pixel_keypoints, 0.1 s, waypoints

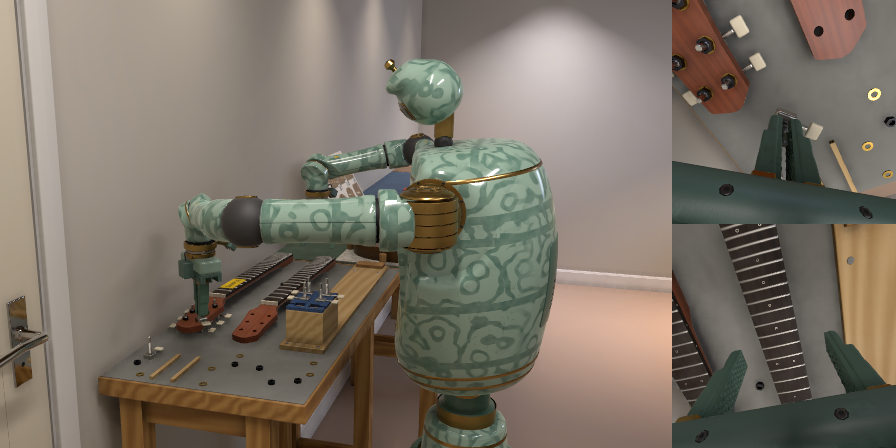R -52 53 2062, 0 98 22, 96 6 -28, 76. L -292 185 1573, -2 98 22, 56 19 -80, 6. Base. Camera 606, 1 -98 -22

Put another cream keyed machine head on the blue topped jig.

R480465500 L392527496392609496393605495 B500500500
